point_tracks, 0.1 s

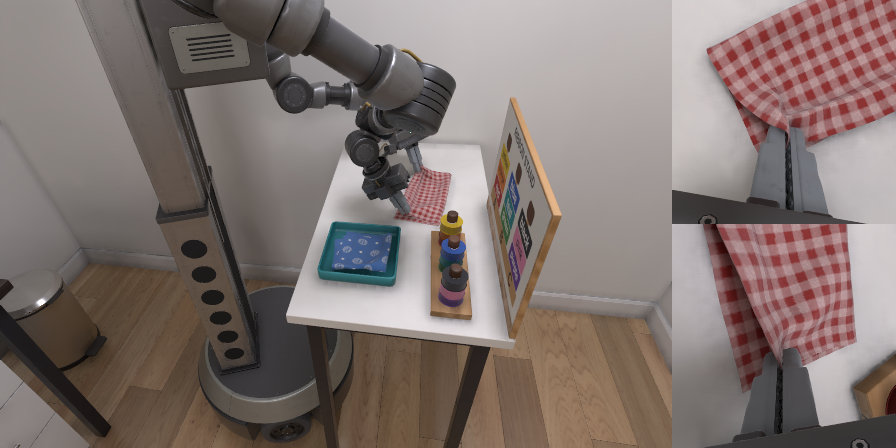R 179 -41 1049, 57 66 49, 78 -25 -57, 2. L 245 -170 1194, 36 89 26, -82 44 -36, 2. Base. Camera 1451, -6 -77 -63
0: (379.8, 174.1, 0.991)
1: (399.8, 208.4, 1.055)
2: (407.1, 206.1, 1.043)
10: (404.5, 127.3, 1.163)
11: (414.5, 167.3, 1.190)
12: (420.0, 164.5, 1.198)
base: (0.000, 0.000, 0.000)

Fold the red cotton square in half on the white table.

0: (377.5, 175.9, 0.995)
1: (398.1, 209.9, 1.059)
2: (404.7, 207.7, 1.047)
10: (402.3, 129.2, 1.167)
11: (412.5, 168.9, 1.194)
12: (418.2, 165.9, 1.202)
